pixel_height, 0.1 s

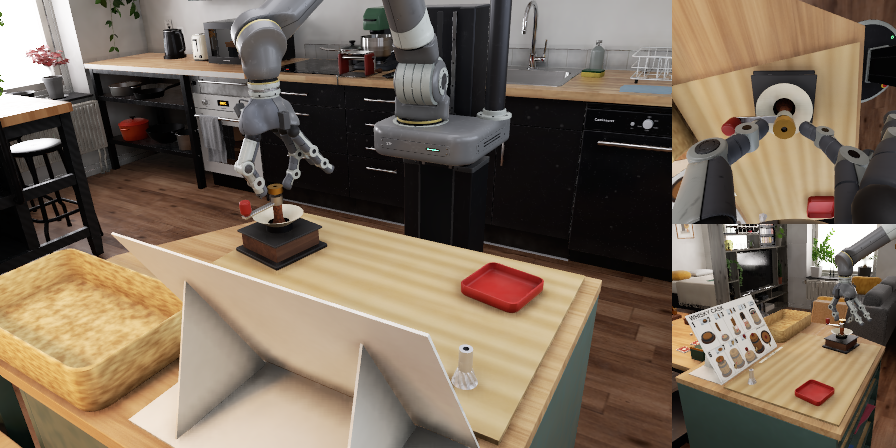R -146 374 1053, 0 100 0, 76 0 65, 41, tips 0 -33 175, 30 125 157, 0 31 178, -30 119 162. Base. Camera 534, -2 41 91, 100 6 0

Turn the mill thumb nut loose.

R274182159500501501501t500499500i500499500m500500500r500505495 B500500500
